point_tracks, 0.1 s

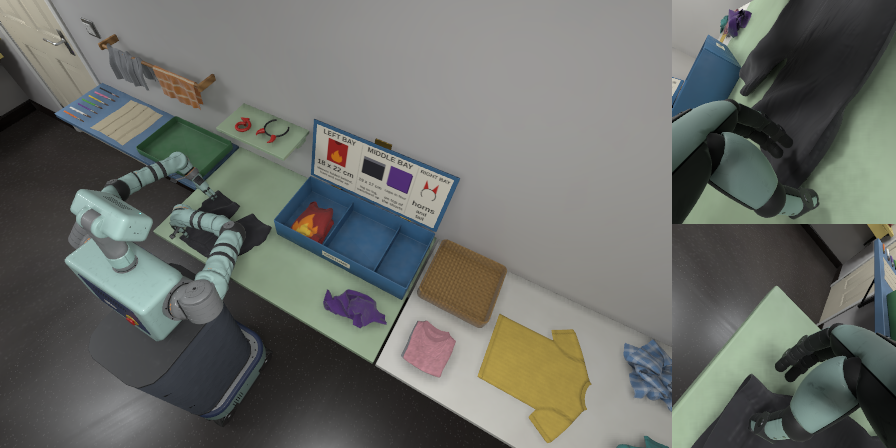R -675 40 1610, 8 60 79, -80 -43 41, 44, tips 13 11 104, 18 67 105, 3 67 105. L -597 -135 1728, 14 50 86, -80 -45 40, 43, tips 12 -12 104, 18 -67 105, 3 -67 106. Base. Camera 1385, 1 -56 -83
0: (169.5, 215.1, 1.514)
1: (186.1, 235.3, 1.597)
2: (177.0, 228.9, 1.623)
3: (0.013, 0.011, 0.104)
4: (0.018, 0.067, 0.105)
5: (0.003, 0.067, 0.105)
10: (196.6, 179.2, 1.626)
11: (204.0, 191.6, 1.741)
12: (212.9, 197.3, 1.716)
13: (0.012, -0.012, 0.104)
14: (0.018, -0.067, 0.105)
15: (0.003, -0.067, 0.106)
base: (0.000, 0.000, 0.000)

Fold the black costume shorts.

0: (170.2, 216.0, 1.519)
1: (186.7, 236.1, 1.601)
2: (177.6, 229.6, 1.627)
10: (196.9, 179.8, 1.630)
11: (204.3, 192.2, 1.745)
12: (213.2, 197.8, 1.720)
13: (0.013, -0.011, 0.104)
